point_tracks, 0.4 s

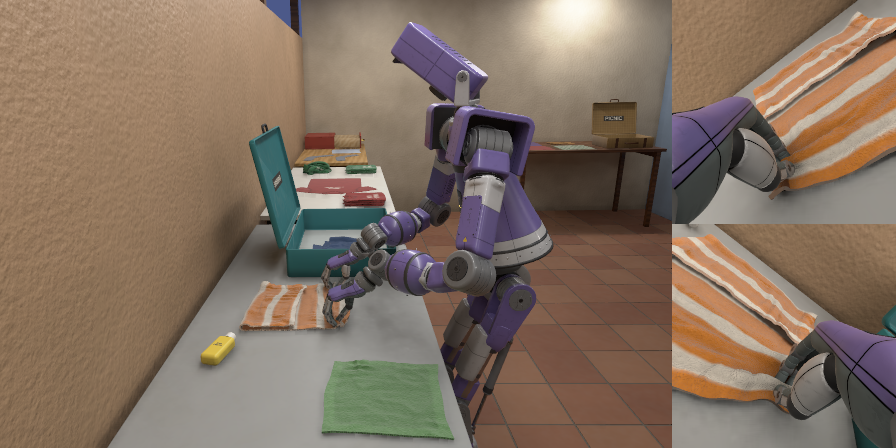R -3 217 1645, -13 95 28, -99 -13 -2, 1, tips 17 45 120, 21 61 124, 5 61 123, -13 62 122. L 2 281 1422, -15 95 28, 99 15 2, 0, tips 16 -45 122, 17 -59 125, 4 -56 124, -13 -52 121. Base. Camera 683, -2 -96 -28
0: (338.7, 253.9, 1.611)
1: (337.1, 287.3, 1.645)
2: (331.0, 286.5, 1.645)
3: (0.017, 0.045, 0.120)
4: (0.021, 0.061, 0.124)
5: (0.005, 0.061, 0.123)
6: (-0.013, 0.062, 0.122)
10: (342.2, 281.1, 1.388)
11: (339.2, 319.1, 1.422)
12: (332.5, 318.1, 1.422)
13: (0.016, -0.045, 0.122)
14: (0.017, -0.059, 0.125)
15: (0.004, -0.056, 0.124)
16: (-0.013, -0.052, 0.121)
base: (0.000, 0.000, 0.000)

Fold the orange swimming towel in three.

0: (338.5, 254.1, 1.612)
1: (336.1, 287.4, 1.645)
2: (330.3, 286.6, 1.645)
3: (0.019, 0.066, 0.110)
4: (0.020, 0.043, 0.118)
5: (0.004, 0.055, 0.121)
6: (-0.013, 0.059, 0.122)
10: (342.0, 281.5, 1.389)
11: (339.2, 319.4, 1.422)
12: (332.4, 318.4, 1.422)
13: (0.020, -0.071, 0.108)
14: (0.019, -0.037, 0.116)
15: (0.005, -0.048, 0.121)
